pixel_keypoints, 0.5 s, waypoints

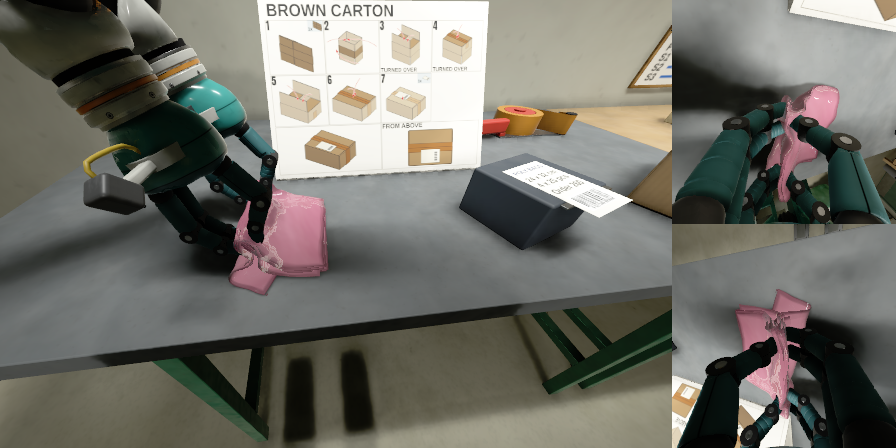R -106 15 279, 34 69 63, -93 32 15, 0, tips 0 -11 143, 12 6 145, -12 7 146. L -118 -48 353, 33 69 64, 94 -32 -14, 0, tips 0 12 144, 12 -2 147, -12 -3 146. Base. Head -7 40. Camera 235, 0 -76 -65

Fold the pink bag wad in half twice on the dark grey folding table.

R288377470390514479379520478t500519490i500485492m500483491 L336328484409443484394453487t500477487i500521488m500519490 B500500500 E501500
